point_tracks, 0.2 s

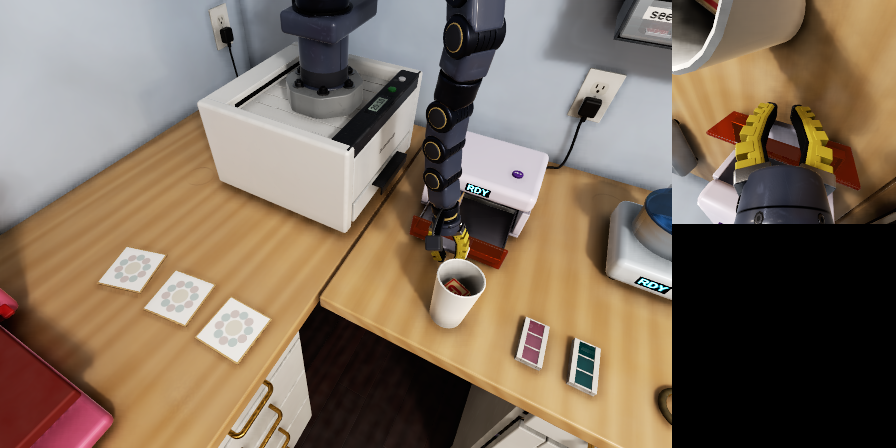R 216 58 708, 23 81 54, -84 -12 53, 18. Camera 605, 0 -68 -73
0: (443.7, 200.4, 0.642)
1: (458.1, 254.8, 0.697)
2: (438.4, 251.6, 0.718)

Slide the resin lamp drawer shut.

0: (447.8, 191.9, 0.657)
1: (462.3, 243.5, 0.717)
2: (443.9, 240.6, 0.736)
